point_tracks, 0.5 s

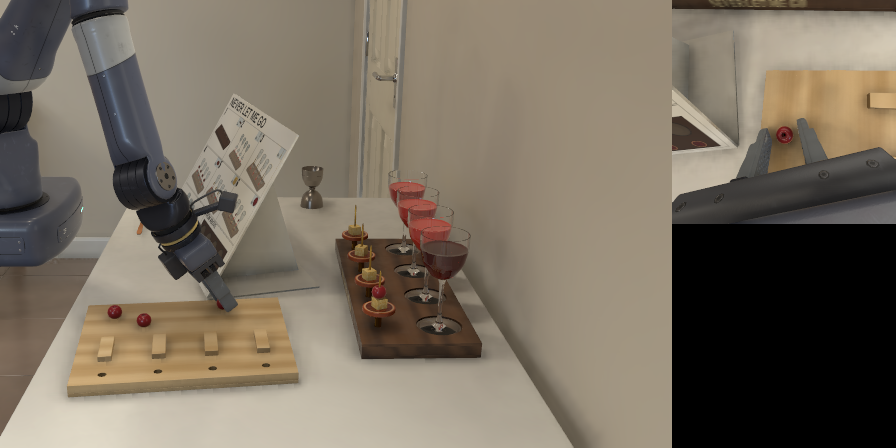R -172 111 1241, 41 76 50, 48 28 -83, 35. Base. Camera 1348, 3 -95 -31
0: (182.0, 236.6, 1.181)
1: (215.4, 289.7, 1.263)
2: (228.7, 302.4, 1.218)
base: (0.000, 0.000, 0.000)

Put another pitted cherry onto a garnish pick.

0: (182.1, 236.3, 1.181)
1: (218.1, 291.9, 1.255)
2: (226.0, 299.5, 1.227)
